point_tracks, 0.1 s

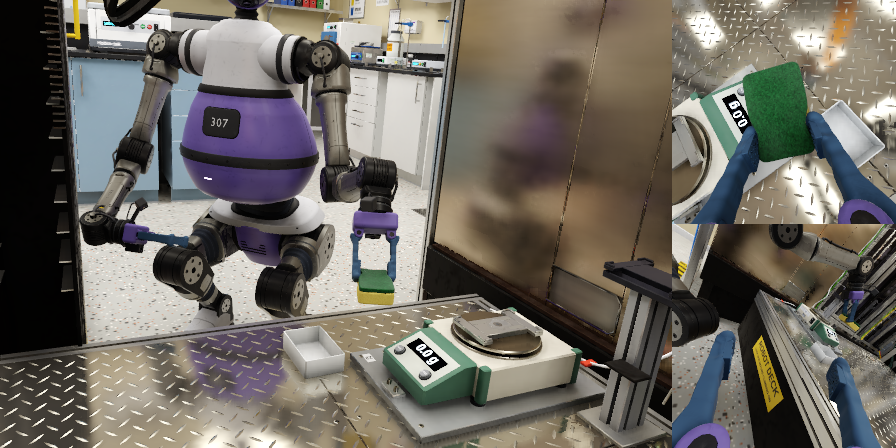R -400 42 1389, 99 15 -3, -2 -6 -100, 100. L 73 97 1064, -5 95 -32, -100 -6 -3, 49. Camera 598, 7 -95 -29
0: (129.3, 232.4, 1.393)
1: (182.9, 240.5, 1.449)
2: (168.2, 238.9, 1.329)
10: (374.2, 214.7, 1.102)
11: (355.0, 272.3, 1.063)
12: (390.5, 274.4, 1.065)

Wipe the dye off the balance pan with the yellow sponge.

0: (129.2, 232.4, 1.393)
1: (182.9, 240.5, 1.449)
2: (168.2, 238.9, 1.329)
10: (396.4, 216.1, 1.106)
11: (382.2, 274.3, 1.063)
12: (416.2, 274.9, 1.071)
